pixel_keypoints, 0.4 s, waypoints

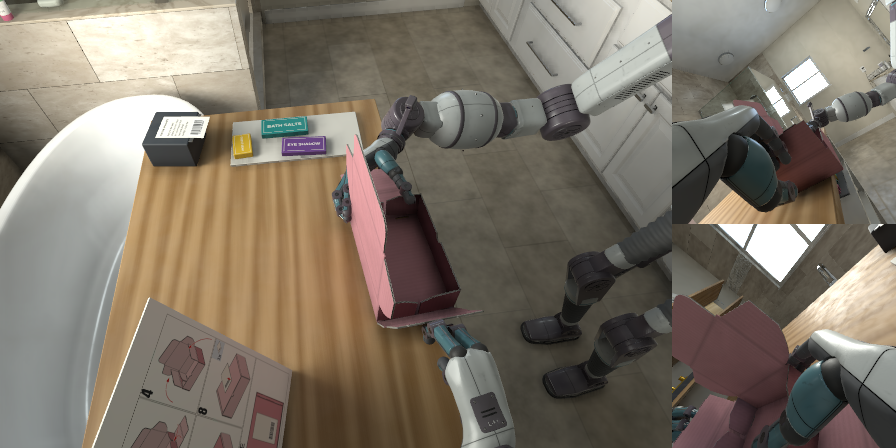R 87 -40 848, 20 87 -45, -98 19 -5, 111, tips 31 -6 154, 30 126 155, 6 125 154. L 168 199 641, -18 -10 98, 21 97 14, 27, tips 22 -34 154, 30 -82 154, 6 -81 155. Base. Camera 723, -2 -59 -81

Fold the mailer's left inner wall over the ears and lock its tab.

R527405508567468511514482508t471505498i500497501m500500500 L626663562593643551589602551t500500500i500500500m500500500 B500500500
